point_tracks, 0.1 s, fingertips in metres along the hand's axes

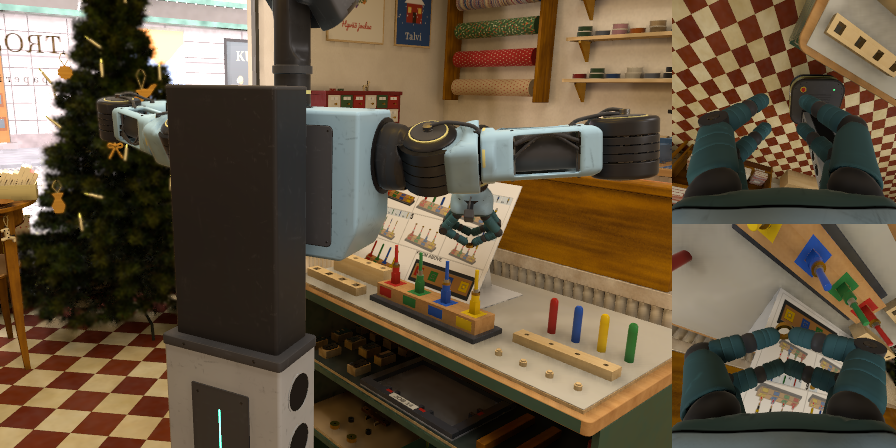R 280 40 1219, 9 86 51, -96 -6 27, 7, tips 19 -11 109, 19 12 109, -19 6 108, -19 -6 108. L -185 -40 1424, -1 97 22, 90 11 -43, 30, tips 18 23 131, 19 -23 131, -19 -23 131, -19 23 131. Base. Camera 481, 1 -97 -23
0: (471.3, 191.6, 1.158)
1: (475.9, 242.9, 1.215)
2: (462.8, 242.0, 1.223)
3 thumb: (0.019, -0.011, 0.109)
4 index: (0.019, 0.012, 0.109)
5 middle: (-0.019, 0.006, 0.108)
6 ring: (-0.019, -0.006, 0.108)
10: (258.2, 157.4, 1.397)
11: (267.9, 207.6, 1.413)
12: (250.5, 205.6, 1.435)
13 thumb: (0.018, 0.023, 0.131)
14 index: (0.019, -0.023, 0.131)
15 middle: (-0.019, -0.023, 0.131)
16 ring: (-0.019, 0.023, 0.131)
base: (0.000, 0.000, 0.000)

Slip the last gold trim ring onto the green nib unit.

0: (437.6, 188.7, 1.190)
1: (438.3, 238.5, 1.251)
2: (428.8, 238.1, 1.253)
3 thumb: (0.019, -0.010, 0.107)
4 index: (0.019, 0.008, 0.107)
5 middle: (-0.019, 0.004, 0.106)
6 ring: (-0.019, -0.004, 0.107)
10: (257.9, 157.3, 1.397)
11: (267.7, 207.5, 1.413)
12: (250.5, 205.6, 1.435)
13 thumb: (0.018, 0.024, 0.131)
15 middle: (-0.019, -0.022, 0.131)
